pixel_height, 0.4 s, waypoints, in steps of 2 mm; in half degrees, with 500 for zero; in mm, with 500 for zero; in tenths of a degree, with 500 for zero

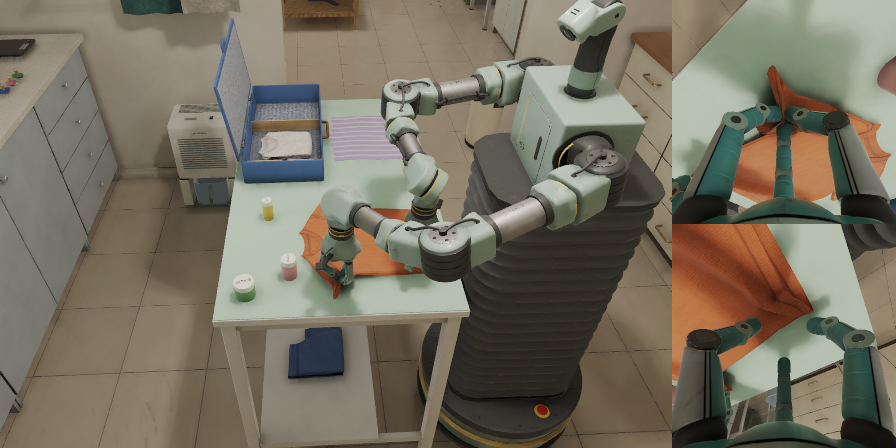R 201 961 963, 0 100 0, 47 0 -89, 59, tips 0 -38 147, 33 19 147, -33 19 147. L 7 990 925, -1 100 1, -100 -1 3, 3, tips 0 10 144, 8 -5 143, -8 -5 143. Base. Camera 1855, 0 66 75, 100 1 0

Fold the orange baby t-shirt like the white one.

R417256447t500500500i500500500m500500501 L340272437500500500513t500480488i475514481m523514481 B500500500
